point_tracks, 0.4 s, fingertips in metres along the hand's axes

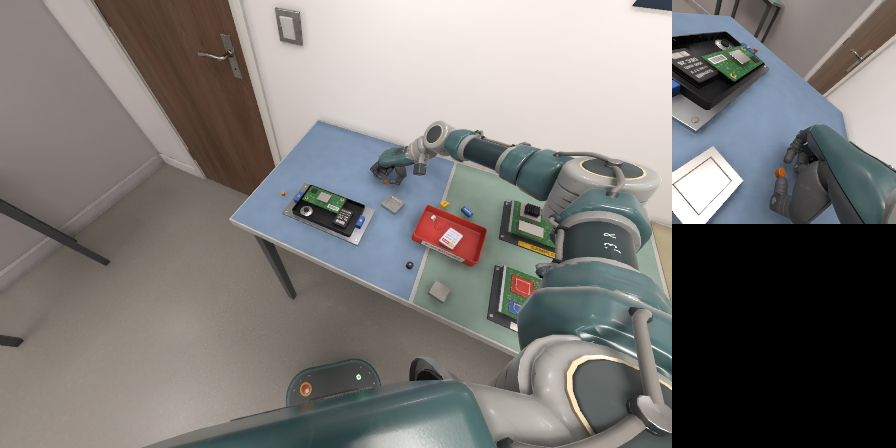R 160 -138 781, -3 53 85, -88 -41 23, 10, tips 17 29 107, 18 65 108, 6 44 74, -10 40 66, -22 39 60. Base. Head -11 57. Camera 584, 0 -55 -84
0: (393.1, 151.0, 0.679)
1: (388.8, 181.9, 0.778)
2: (380.2, 178.5, 0.784)
3 thumb: (0.017, 0.029, 0.107)
4 index: (0.018, 0.065, 0.108)
5 middle: (0.006, 0.044, 0.074)
6 ring: (-0.010, 0.040, 0.066)
7 little: (-0.022, 0.039, 0.060)
base: (0.000, 0.000, 0.000)
head: (-0.191, 0.986)

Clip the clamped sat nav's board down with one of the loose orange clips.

0: (392.6, 153.7, 0.688)
1: (387.3, 183.4, 0.787)
2: (381.1, 180.9, 0.792)
3 thumb: (0.017, 0.035, 0.107)
4 index: (0.018, 0.060, 0.108)
5 middle: (0.006, 0.044, 0.075)
6 ring: (-0.011, 0.040, 0.066)
7 little: (-0.020, 0.039, 0.060)
